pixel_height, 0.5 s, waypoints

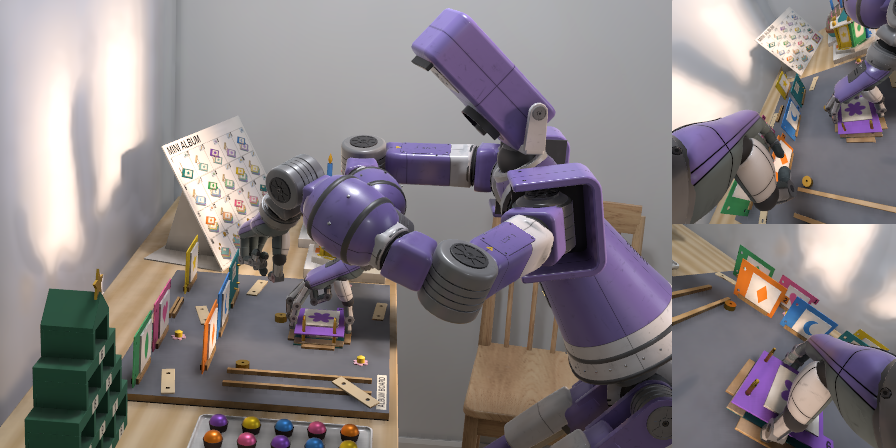R 14 725 1786, -5 100 -5, -100 -5 5, 84, tips 15 -2 124, 24 98 125, 6 97 125, -10 44 55. L -81 581 1609, 0 100 0, 53 0 -85, 6, tips 17 -32 106, 18 -63 108, 7 -43 74, -10 -41 66. Base. Camera 763, 2 28 96, 100 -6 0

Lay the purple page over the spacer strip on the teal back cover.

R320324035499500500485t500506501i500497500m500497500r500500500 L273286174500511500505t500505501i499495499m500500500r500500500 B500500500
